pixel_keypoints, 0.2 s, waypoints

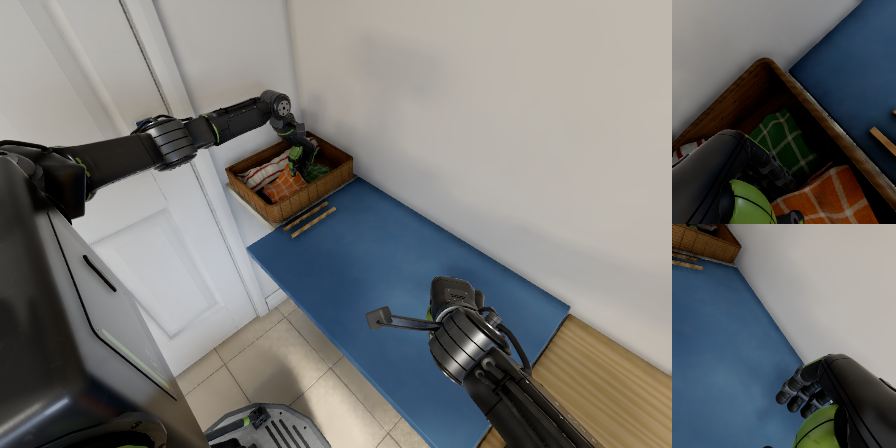R 173 162 573, 9 59 80, 27 -79 55, 42, tips 15 19 125, 21 76 126, 4 76 125, -12 76 121, -28 77 109. L -113 -157 1004, -23 81 54, -75 20 -63, 18, tips 15 -30 124, 20 -61 127, 4 -64 126, -14 -66 123, -30 -69 111. Base. Camera 669, -4 -69 -72

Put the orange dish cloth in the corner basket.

R611593500596662503600615497t500500500i500500500m500500500r500499500l500500500 L469364500454422493471418510t500514500i500483498m500488500r501488499l502491499 B500500500
